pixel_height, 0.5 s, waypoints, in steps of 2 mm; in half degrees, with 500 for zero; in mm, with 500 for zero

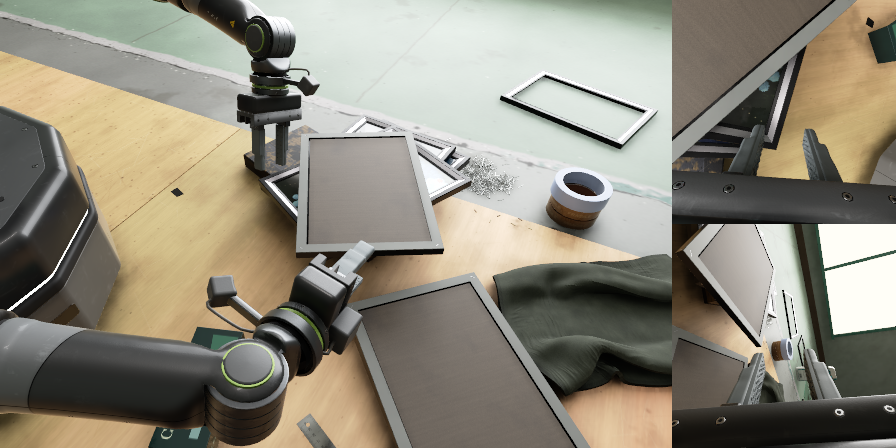R 23 410 340, 48 24 84, 25 -96 13, 40. L -123 490 660, -6 93 -35, -66 -30 -69, 40. Camera 647, 0 70 71, 100 0 0

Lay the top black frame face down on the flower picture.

L272175069541527488500
